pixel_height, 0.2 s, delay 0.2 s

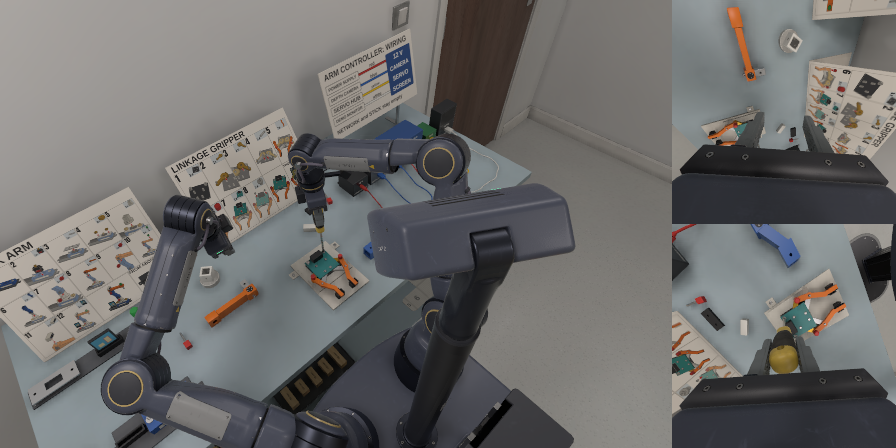R -99 814 720, 3 100 0, 22 0 -98, 33. L -321 752 599, -2 90 43, -48 -39 79, 55. Base. Camera 1007, -5 76 65, 100 6 0

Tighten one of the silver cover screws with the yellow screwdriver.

R317214197500480501467 L223239255
